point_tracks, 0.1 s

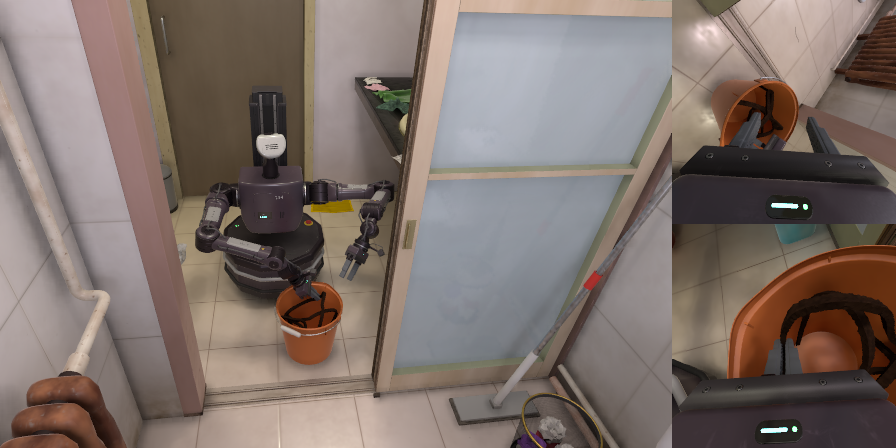R -82 317 1880, 56 62 54, -2 67 -75, 4. L 42 208 1724, -45 89 -5, -42 -26 -87, 66. Camera 1556, 4 -83 -56
0: (299.5, 280.6, 1.815)
1: (316.4, 293.6, 1.889)
2: (316.1, 297.9, 1.872)
10: (358.9, 248.2, 1.730)
11: (341.1, 273.4, 1.687)
12: (349.7, 276.7, 1.761)

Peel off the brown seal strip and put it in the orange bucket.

0: (299.6, 281.5, 1.821)
1: (316.6, 295.1, 1.891)
2: (316.0, 299.1, 1.875)
10: (358.8, 248.2, 1.730)
11: (341.1, 273.4, 1.687)
12: (349.7, 276.7, 1.761)
